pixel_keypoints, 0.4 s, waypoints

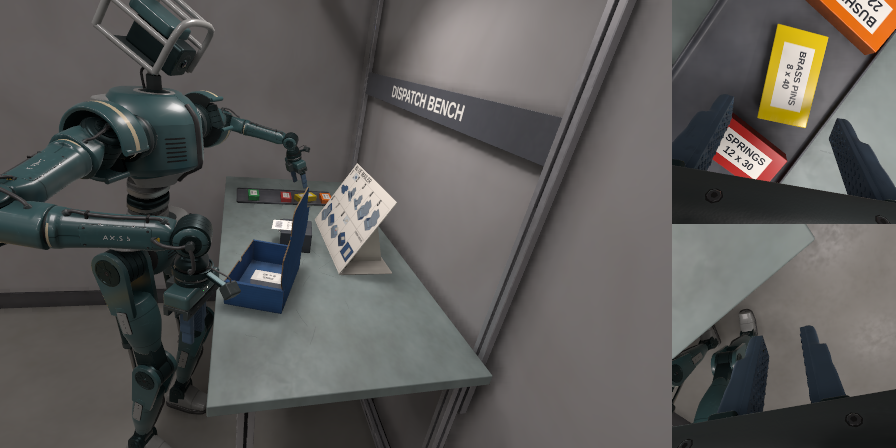R -276 207 706, -16 90 41, -20 38 -90, 26. L -169 -194 1702, 13 79 59, 61 41 -68, 76. Base. Camera 648, 14 -90 -41

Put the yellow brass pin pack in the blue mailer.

R357580500 L464418524475457524464447523 B500500500
